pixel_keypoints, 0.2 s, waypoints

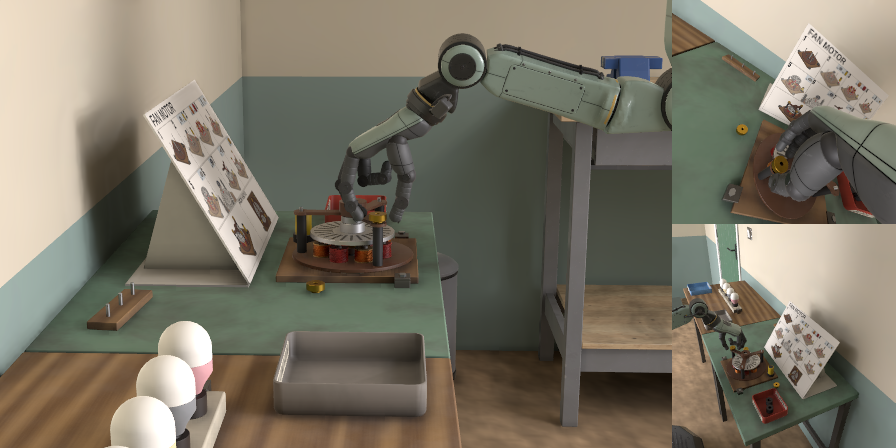R 64 -21 1725, 0 97 24, -96 -6 26, 37, tips 19 28 149, 31 84 150, 8 84 150, -14 48 79. Base. Camera 511, -1 -97 -25

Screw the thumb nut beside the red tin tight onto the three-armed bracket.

R540355499559472499521468499t500500500i500500500m500500500r500500499 B500500500
